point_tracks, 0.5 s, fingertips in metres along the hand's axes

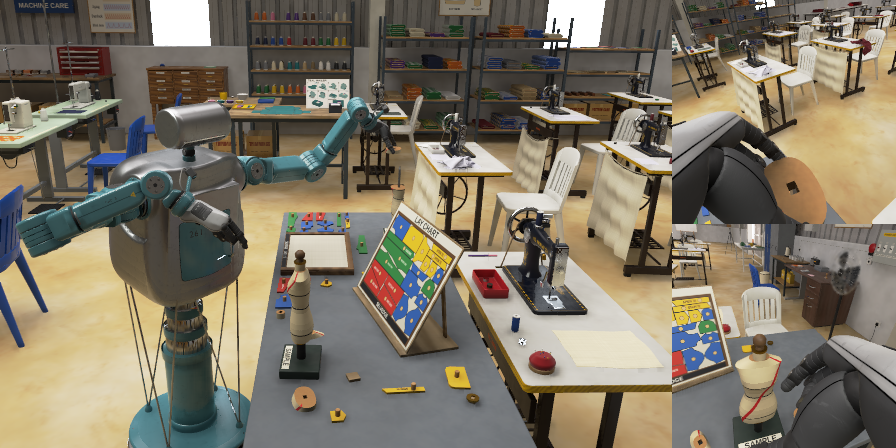R -250 41 1444, 36 62 69, 78 20 -59, 41, tips 15 8 125, 15 85 126, 6 43 74. L 216 -285 2234, 54 83 17, -20 32 -93, 50, tips 16 -2 125, 15 -90 125, 7 -45 63. Base. Camera 854, 1 -94 -33
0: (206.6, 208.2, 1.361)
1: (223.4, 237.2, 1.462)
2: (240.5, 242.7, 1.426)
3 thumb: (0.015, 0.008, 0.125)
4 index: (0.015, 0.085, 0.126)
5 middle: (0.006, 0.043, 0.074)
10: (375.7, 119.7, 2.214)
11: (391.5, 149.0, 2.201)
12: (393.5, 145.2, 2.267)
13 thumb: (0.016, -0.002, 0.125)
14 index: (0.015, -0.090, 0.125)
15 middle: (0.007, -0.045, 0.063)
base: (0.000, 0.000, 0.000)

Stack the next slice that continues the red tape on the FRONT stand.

0: (206.6, 208.3, 1.361)
1: (223.4, 237.3, 1.462)
2: (240.4, 242.8, 1.427)
5 middle: (0.006, 0.044, 0.074)
10: (369.9, 126.4, 2.300)
11: (387.3, 153.2, 2.307)
12: (386.1, 150.1, 2.359)
13 thumb: (0.016, -0.015, 0.125)
14 index: (0.016, -0.078, 0.126)
